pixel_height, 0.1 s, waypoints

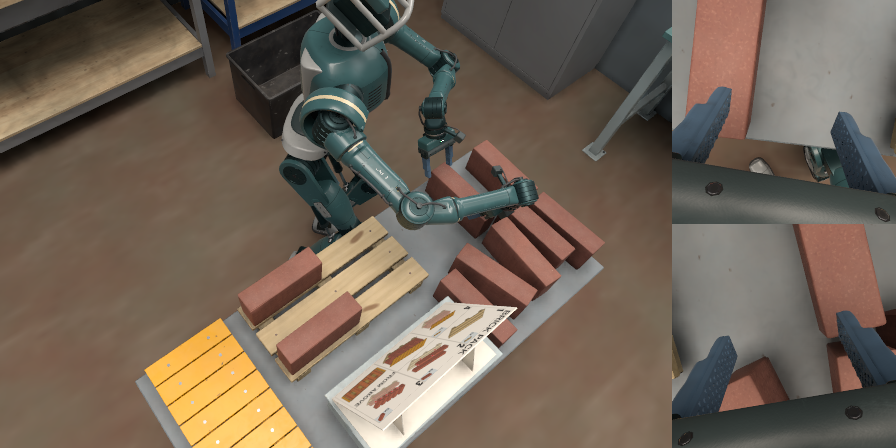R 488 1326 837, -25 91 33, 81 1 59, 78. L 374 1330 989, 22 91 -35, -82 -2 -58, 78. Base. Camera 1536, 3 86 50, 100 -4 0

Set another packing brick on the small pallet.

R480207211501501500500 L437166207500500500500 B522525550
